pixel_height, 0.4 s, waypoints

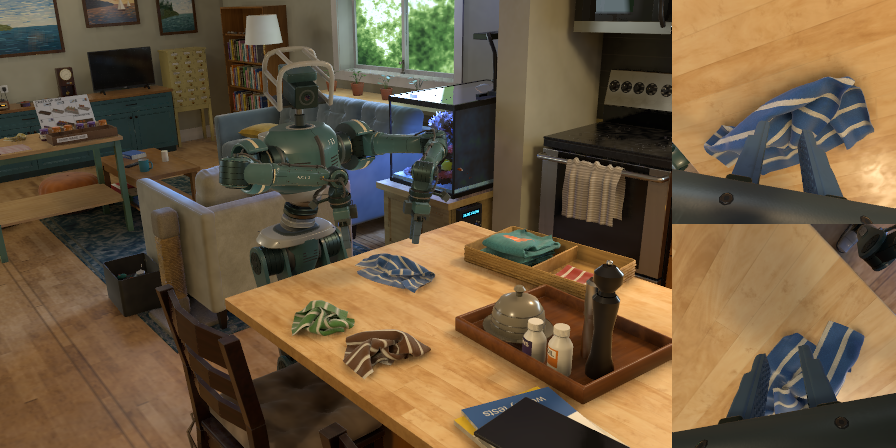R 0 735 1905, 12 99 -1, 3 1 100, 30. L 206 733 1914, -14 99 -3, 9 -2 -100, 30. Base. Camera 843, -2 33 94, 100 5 0

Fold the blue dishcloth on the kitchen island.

R348244090501551503500 L406244095499541497500 B500500500
